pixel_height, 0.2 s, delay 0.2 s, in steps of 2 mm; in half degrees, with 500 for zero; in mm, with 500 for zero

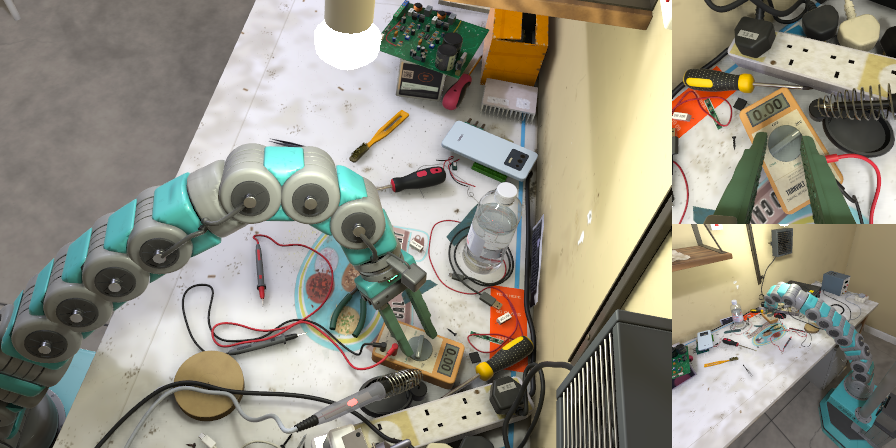R 151 879 452, 43 83 -35, -80 18 -57, 33. Camera 1690, 3 80 60, 100 -4 0

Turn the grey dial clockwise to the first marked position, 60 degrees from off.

R417338403492496502475
